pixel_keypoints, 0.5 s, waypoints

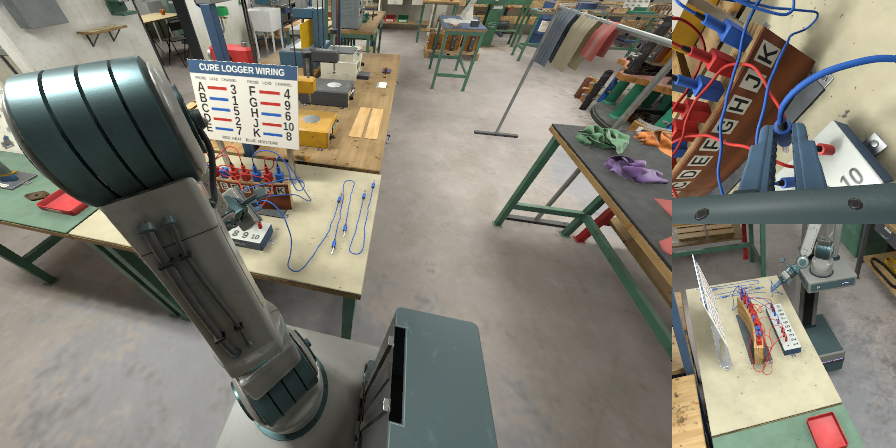R -247 -55 750, 9 -16 98, 58 81 8, 12. Base. Head -77 47. Camera 680, 0 -68 -73

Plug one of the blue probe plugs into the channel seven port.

R368481511387473511392477509 B500500500
